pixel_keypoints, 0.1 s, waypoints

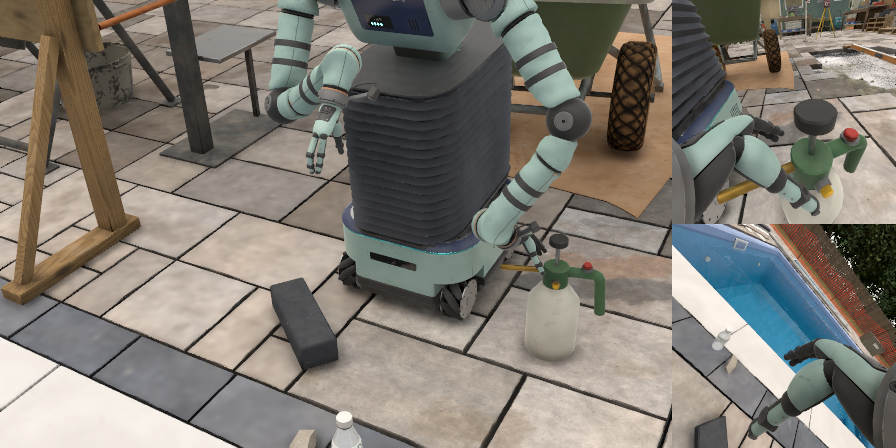R -15 -138 1610, 7 85 51, -53 47 -71, 81, tips 13 -10 103, 18 89 104, 3 90 105. L 490 86 1794, 63 75 22, -24 45 -86, 81, tips 13 11 103, 18 -89 104, 3 -90 105. Camera 1301, -8 -85 -52

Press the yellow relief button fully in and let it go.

R487326500504389500479418500t500500500i500500500m500500500 L673500505703570503703540503t500500500i500500500m500500499
